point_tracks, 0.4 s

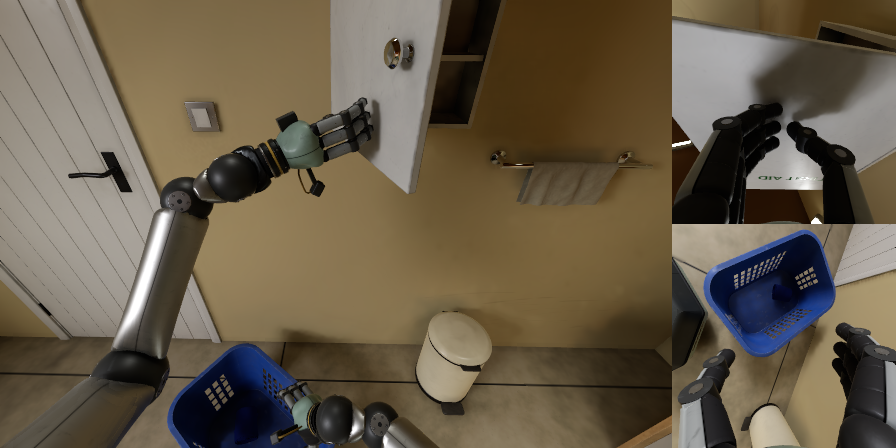R -95 481 678, -41 53 74, -39 -84 38, 116, tips 0 -68 145, 23 66 147, 0 66 147, -23 66 147. L 38 -184 474, 87 -47 13, -38 -48 79, 6, tips 0 12 145, 23 -11 146, 0 -11 147, -23 -11 147. Camera 1409, 0 -82 -58
0: (313.9, 418.2, 0.589)
1: (306.2, 450.1, 0.652)
2: (287.8, 388.8, 0.704)
3: (0.000, -0.068, 0.145)
4: (0.023, 0.066, 0.147)
5: (0.000, 0.066, 0.147)
6: (-0.023, 0.066, 0.147)
10: (295.1, 146.7, 0.458)
11: (353.9, 115.1, 0.484)
12: (360.6, 117.7, 0.464)
13: (0.000, 0.012, 0.145)
14: (0.023, -0.011, 0.146)
15: (0.000, -0.011, 0.147)
16: (-0.023, -0.011, 0.147)

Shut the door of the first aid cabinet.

0: (314.0, 418.1, 0.589)
1: (306.2, 450.1, 0.652)
2: (287.8, 388.7, 0.704)
4: (0.023, 0.067, 0.146)
6: (-0.023, 0.067, 0.146)
10: (347.8, 128.9, 0.474)
11: (398.5, 108.4, 0.520)
12: (407.9, 110.3, 0.499)
13: (0.000, 0.013, 0.145)
14: (0.023, -0.012, 0.147)
